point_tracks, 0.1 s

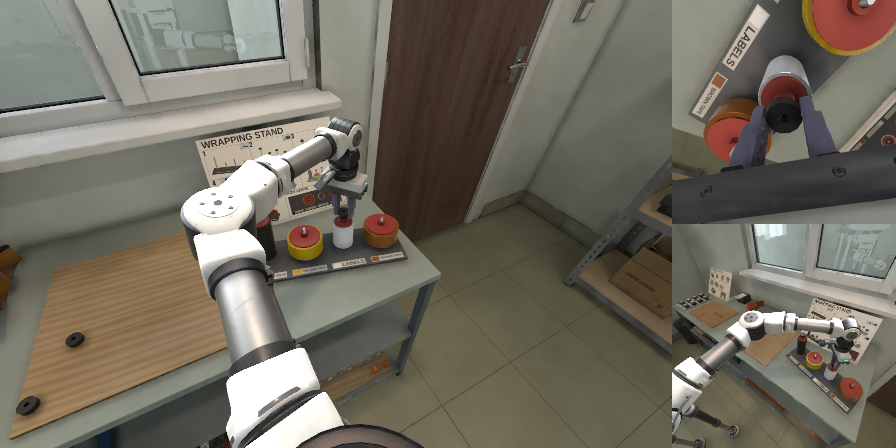R 21 -33 806, 2 74 68, -90 -28 33, 31. Base. Camera 661, 0 -74 -67
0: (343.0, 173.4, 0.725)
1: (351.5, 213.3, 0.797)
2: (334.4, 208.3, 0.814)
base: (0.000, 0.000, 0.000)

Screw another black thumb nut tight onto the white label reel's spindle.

0: (342.3, 173.5, 0.726)
1: (347.1, 215.3, 0.793)
2: (337.3, 206.6, 0.821)
